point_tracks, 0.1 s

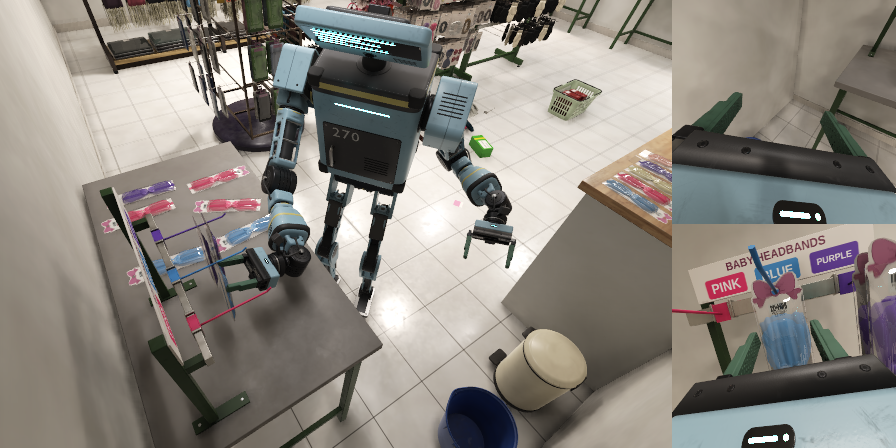R -272 126 874, -76 10 -64, -54 -64 54, 70. L 462 108 1090, -36 84 -41, -90 -21 38, 110. Base. Camera 996, 5 -67 -74
0: (267.7, 265.6, 0.951)
1: (231.7, 288.0, 0.850)
2: (218.0, 261.5, 0.899)
10: (492.6, 225.3, 1.140)
11: (463.4, 253.0, 1.115)
12: (508.4, 263.3, 1.066)
base: (0.000, 0.000, 0.000)

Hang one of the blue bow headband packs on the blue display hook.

0: (267.6, 265.6, 0.951)
1: (232.4, 289.4, 0.847)
2: (217.3, 260.3, 0.901)
